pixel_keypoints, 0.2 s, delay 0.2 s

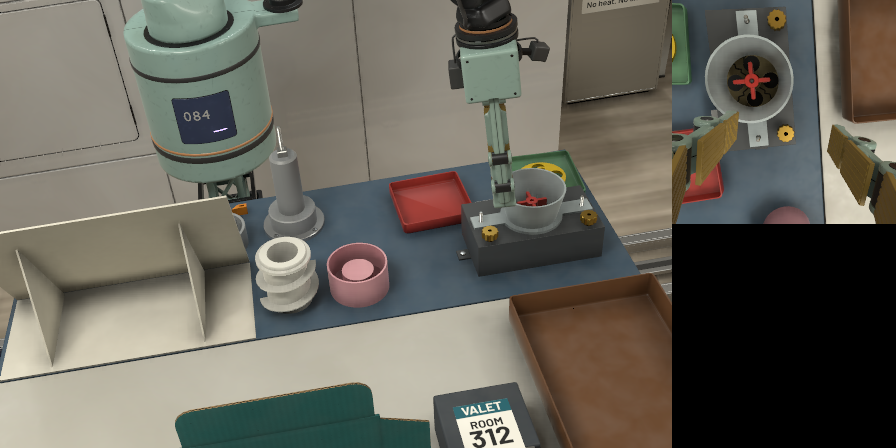R 265 -77 1409, 19 81 55, -10 57 -82, 102. Camera 1037, -10 -77 -63

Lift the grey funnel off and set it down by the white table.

R663309527699377514668444510
